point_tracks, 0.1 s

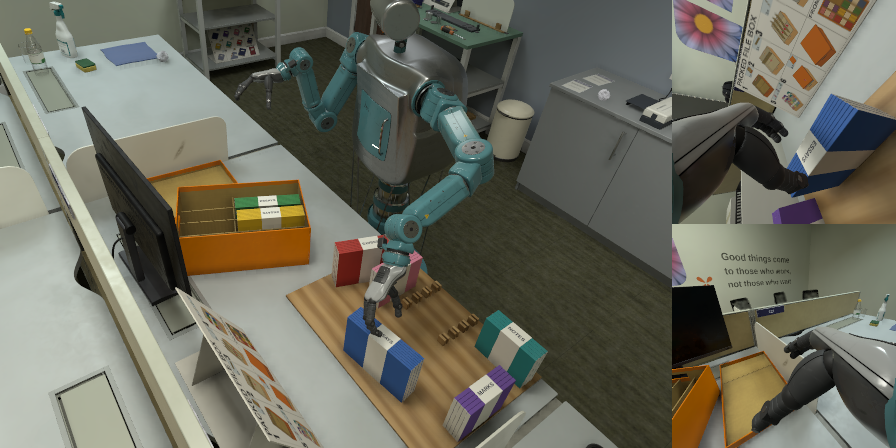R -286 -425 1696, -34 94 -6, -94 -33 10, 96, tips 15 -12 123, 21 106 124, 4 106 125. L 119 228 1151, 25 91 34, 72 -41 56, 64, tips 15 -7 124, 21 -86 125, 4 -86 126. Base. Camera 1862, 7 -76 -65
0: (264.3, 68.1, 1.703)
1: (267.7, 105.3, 1.690)
2: (236.8, 94.9, 1.702)
3: (0.015, -0.012, 0.123)
4: (0.021, 0.106, 0.124)
5: (0.004, 0.106, 0.125)
10: (374.1, 275.8, 1.110)
11: (397.2, 311.1, 1.175)
12: (373.5, 329.7, 1.128)
13: (0.015, -0.007, 0.124)
14: (0.021, -0.086, 0.125)
15: (0.004, -0.086, 0.126)
base: (0.000, 0.000, 0.000)

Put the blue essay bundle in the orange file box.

0: (264.3, 68.1, 1.703)
1: (267.7, 105.2, 1.690)
2: (236.9, 94.9, 1.702)
10: (374.8, 276.4, 1.109)
11: (398.1, 311.9, 1.173)
12: (374.1, 330.5, 1.126)
